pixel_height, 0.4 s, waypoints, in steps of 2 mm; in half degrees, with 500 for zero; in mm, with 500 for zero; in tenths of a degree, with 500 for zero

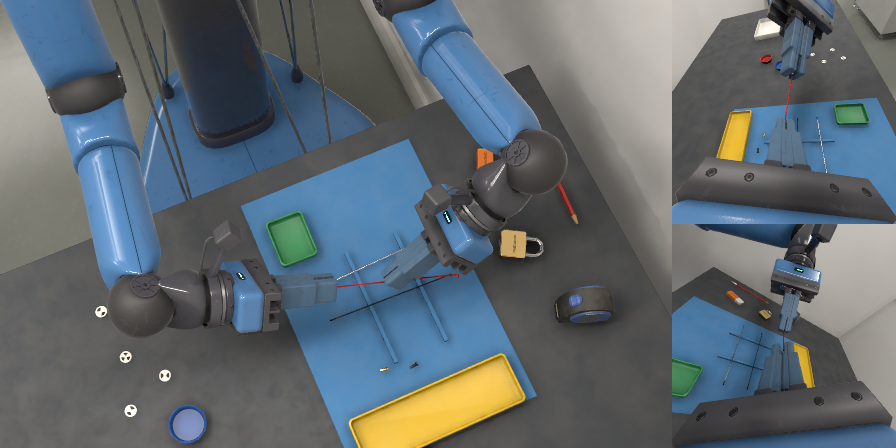R -11 1136 310, 92 34 18, 37 -67 -64, 5. L 79 1159 332, -68 59 -44, -30 32 90, 1. Base. Camera 2153, 0 95 33, 100 0 0

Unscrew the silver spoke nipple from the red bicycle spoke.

R324287508398463480495 L396274497500500500499 B500500500
